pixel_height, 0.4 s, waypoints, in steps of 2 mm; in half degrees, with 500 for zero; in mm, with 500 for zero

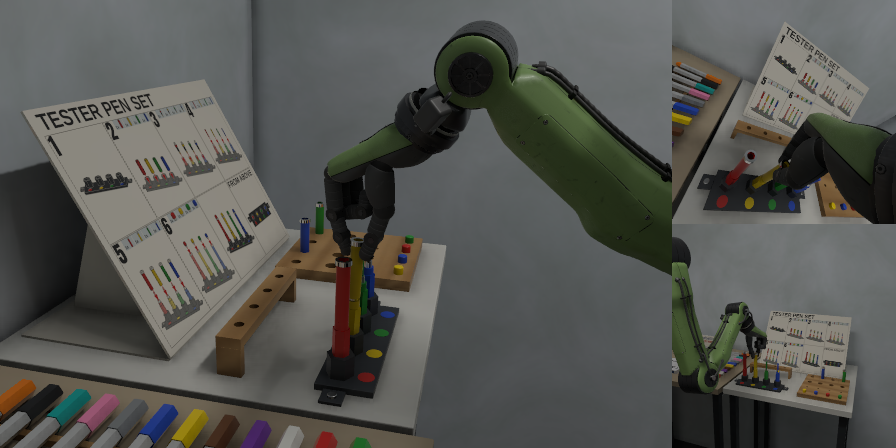R 29 223 607, -2 100 1, -83 -2 55, 2, tips 16 35 125, 16 58 126, 7 44 65, -10 42 58. Camera 1208, 1 31 95, 100 -3 0

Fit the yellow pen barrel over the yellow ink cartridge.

R356245492500500500506t495496500i506504500m500500503r500499503
